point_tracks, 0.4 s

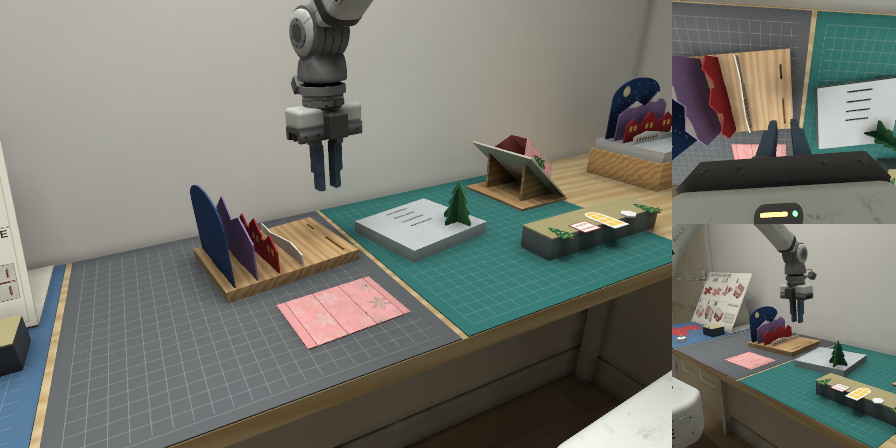R -14 -70 741, 4 91 40, 84 -25 47, 18. Camera 357, -5 -91 -40
0: (322.4, 104.6, 0.692)
1: (316.4, 182.5, 0.732)
2: (336.4, 177.7, 0.750)

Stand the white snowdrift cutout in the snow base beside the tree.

0: (273.0, 144.0, 0.698)
1: (269.4, 219.2, 0.736)
2: (290.5, 213.8, 0.754)
